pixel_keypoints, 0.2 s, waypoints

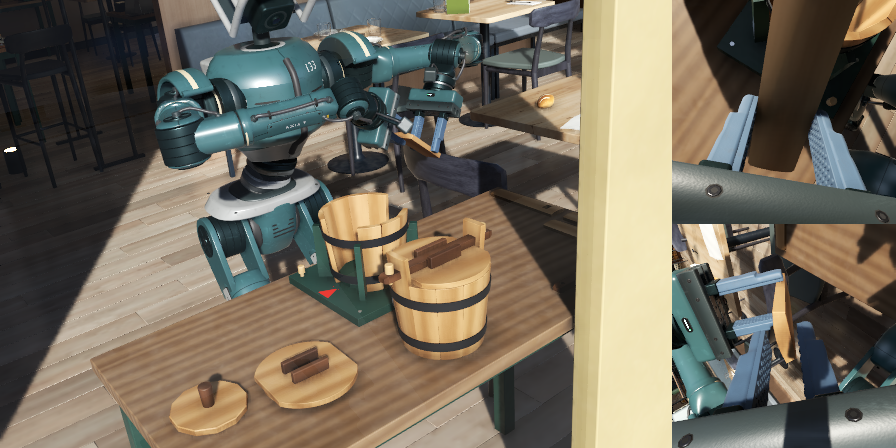R 131 -183 1489, 52 20 83, -23 97 -8, 22. L 192 -169 1586, -23 97 -8, -82 -15 55, 40. Base. Camera 756, -11 -91 -41

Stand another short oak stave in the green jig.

R540341514568361512567375513 L599303500577380499597383502 B500500500
